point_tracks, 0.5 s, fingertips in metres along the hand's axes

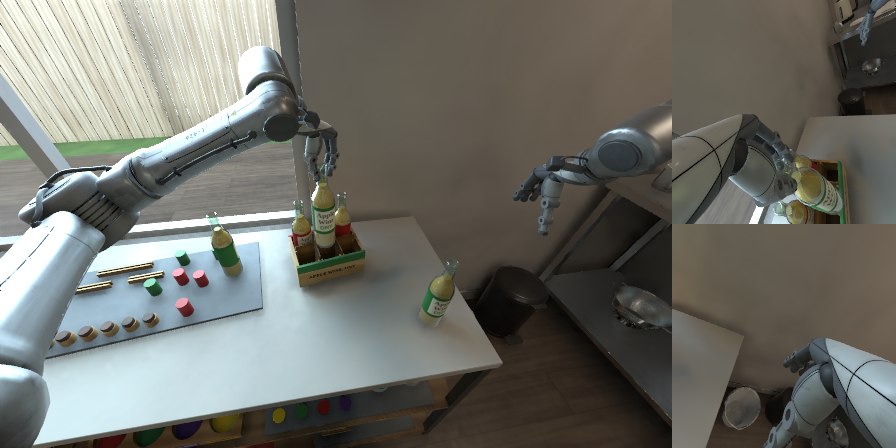R 438 -29 579, 0 76 65, 22 -63 75, 104, tips 9 -10 133, 25 112 135, 7 113 135, -11 113 131. L -32 -120 596, 1 76 65, -58 54 -62, 19, tips 16 -32 134, 26 -67 136, 6 -67 135, -11 -47 60. Base. Camera 1487, 0 -76 -65
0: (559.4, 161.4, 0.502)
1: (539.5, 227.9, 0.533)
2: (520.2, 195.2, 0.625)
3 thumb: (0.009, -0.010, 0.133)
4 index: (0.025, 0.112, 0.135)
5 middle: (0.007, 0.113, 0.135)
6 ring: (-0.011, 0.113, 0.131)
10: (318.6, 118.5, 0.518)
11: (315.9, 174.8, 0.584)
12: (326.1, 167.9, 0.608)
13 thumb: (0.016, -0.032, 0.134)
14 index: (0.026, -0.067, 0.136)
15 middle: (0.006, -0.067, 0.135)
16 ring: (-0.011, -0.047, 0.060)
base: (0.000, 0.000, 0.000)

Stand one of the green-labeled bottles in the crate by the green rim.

0: (559.5, 161.4, 0.501)
1: (539.6, 227.9, 0.533)
2: (520.4, 195.2, 0.625)
10: (291.4, 114.2, 0.522)
11: (294.0, 169.4, 0.593)
12: (300.6, 165.2, 0.608)
13 thumb: (0.018, -0.065, 0.120)
14 index: (0.023, -0.049, 0.129)
15 middle: (0.006, -0.052, 0.128)
